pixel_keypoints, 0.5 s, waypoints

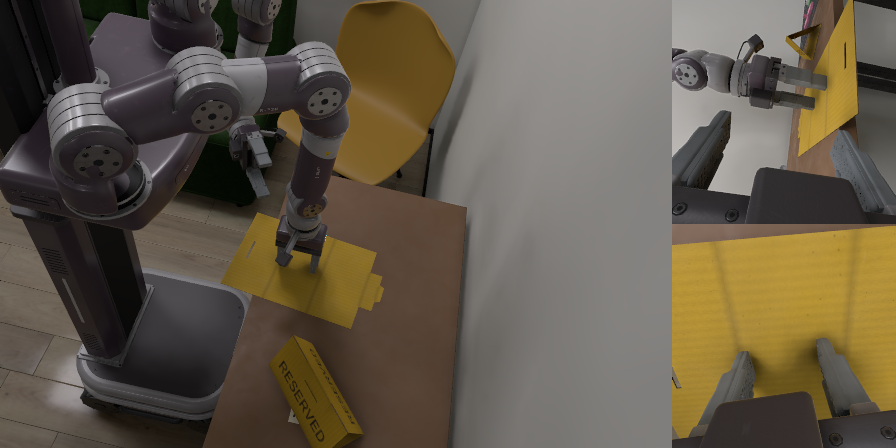R -81 80 1268, -12 59 80, 97 23 -2, 59. L -161 -102 1316, 38 77 -52, -13 60 79, 94. Base. Camera 1083, 13 -59 -80

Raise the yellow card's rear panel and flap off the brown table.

R461508502438549502476563502 L411374499426454500428404499 B500500500
